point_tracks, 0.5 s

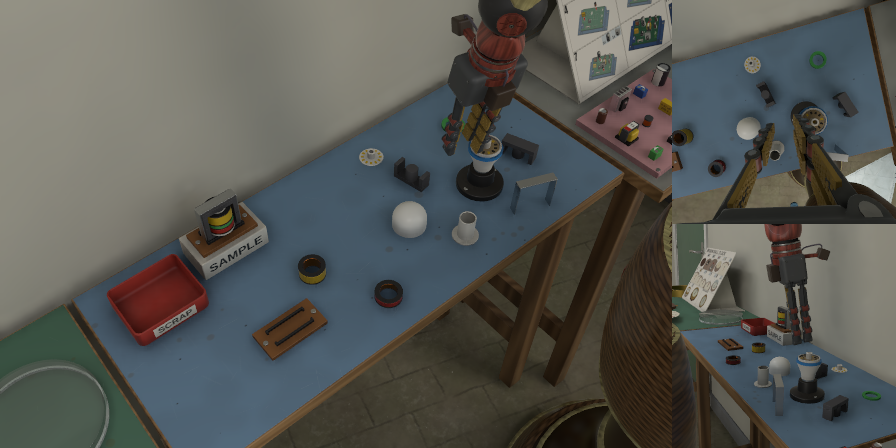R 195 -130 1127, -7 50 86, 90 -34 27, 30. Camera 927, -3 -64 -77
0: (480.7, 86.6, 1.023)
1: (447.8, 143.2, 1.120)
2: (475.9, 133.0, 1.134)

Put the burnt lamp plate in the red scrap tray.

0: (501.7, 59.5, 1.048)
1: (475.0, 125.2, 1.137)
2: (503.9, 116.8, 1.147)
